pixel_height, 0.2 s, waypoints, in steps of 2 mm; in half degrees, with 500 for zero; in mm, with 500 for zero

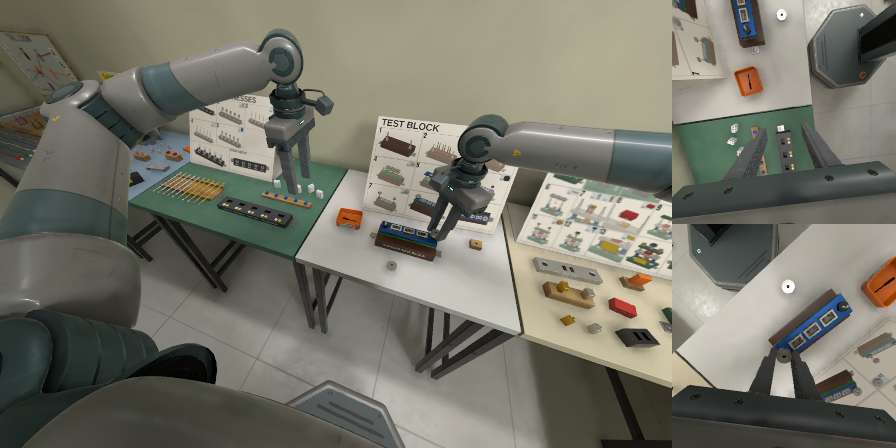R 272 452 400, 0 100 0, -36 0 93, 27. L -93 341 475, 0 100 0, -36 0 -93, 63. Camera 1320, 0 73 69, 100 0 0

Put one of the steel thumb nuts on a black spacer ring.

R436231434499510500486 L299180489500500500500
